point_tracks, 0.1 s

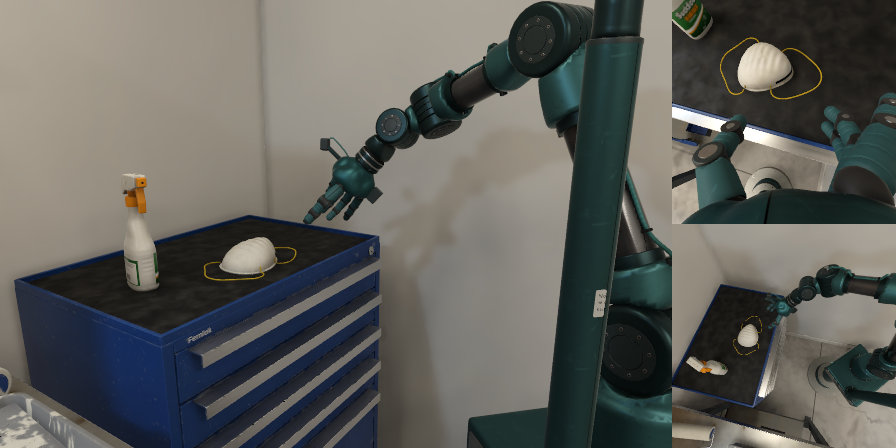R -34 -23 1129, -65 69 32, 31 -14 94, 96, tips 0 -57 145, 35 103 129, 12 57 147, -12 57 147, -35 100 132. Camera 474, -1 -97 -25
0: (355.7, 173.2, 1.091)
1: (309.9, 215.9, 1.075)
2: (328.0, 209.7, 1.184)
3: (0.000, -0.057, 0.145)
4: (0.035, 0.103, 0.129)
5: (0.012, 0.057, 0.147)
6: (-0.012, 0.057, 0.147)
7: (-0.035, 0.100, 0.132)

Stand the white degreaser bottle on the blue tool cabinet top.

0: (335.8, 175.7, 1.086)
1: (287.5, 216.9, 1.044)
2: (302.0, 209.9, 1.177)
3: (0.000, -0.069, 0.144)
5: (0.012, 0.066, 0.146)
6: (-0.012, 0.065, 0.146)
7: (-0.035, 0.104, 0.128)
